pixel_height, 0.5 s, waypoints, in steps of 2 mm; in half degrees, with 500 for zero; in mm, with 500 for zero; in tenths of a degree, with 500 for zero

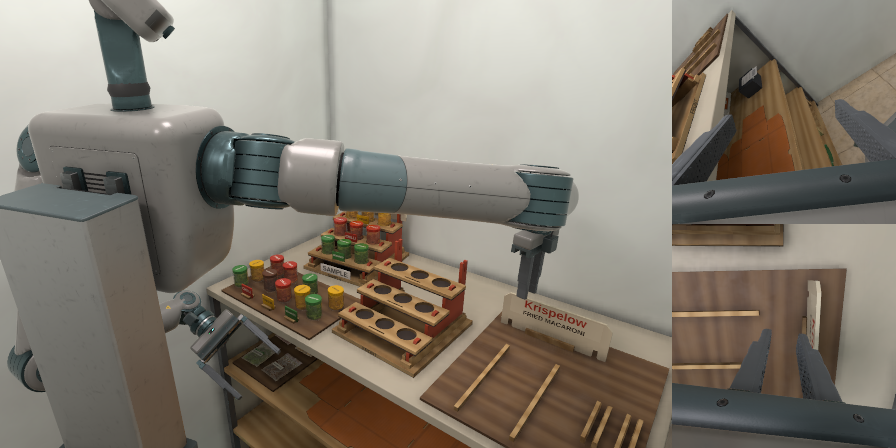R 461 590 969, -1 100 0, 78 1 63, 33. L -216 760 891, 77 44 -47, -64 50 -58, 128. Base. Camera 1629, -1 38 92, 100 2 0

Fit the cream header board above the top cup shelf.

R539286516500481498500 L256371434500500500500 B500500500
